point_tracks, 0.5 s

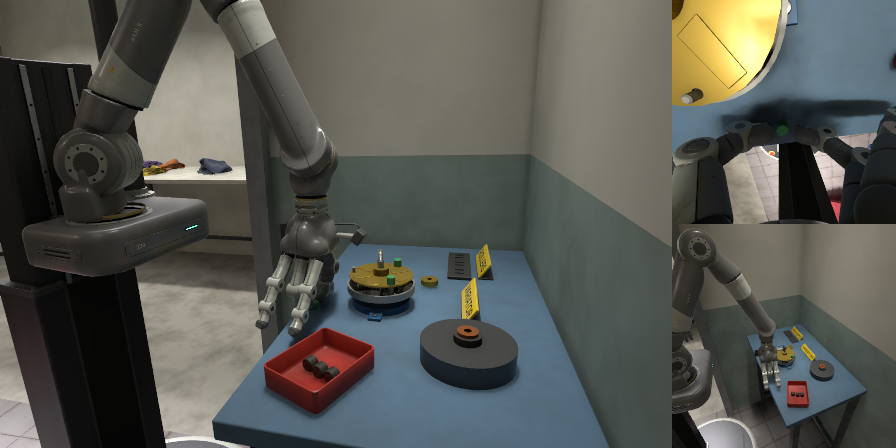R -40 149 793, 2 97 23, -43 21 -88, 22, tips 0 -24 158, 30 122 159, 0 22 160, -30 125 157. Base. Camera 361, -4 -96 -26
0: (311.6, 240.9, 0.766)
1: (319.0, 298.0, 0.812)
2: (308.2, 306.4, 0.775)
3: (0.000, -0.024, 0.158)
4: (0.030, 0.122, 0.159)
5: (0.000, 0.022, 0.160)
6: (-0.030, 0.125, 0.157)
base: (0.000, 0.000, 0.000)

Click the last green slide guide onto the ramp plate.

0: (311.4, 240.8, 0.766)
1: (317.3, 299.2, 0.806)
2: (309.8, 305.0, 0.780)
3: (0.000, -0.017, 0.158)
4: (0.030, 0.124, 0.157)
5: (0.000, 0.014, 0.160)
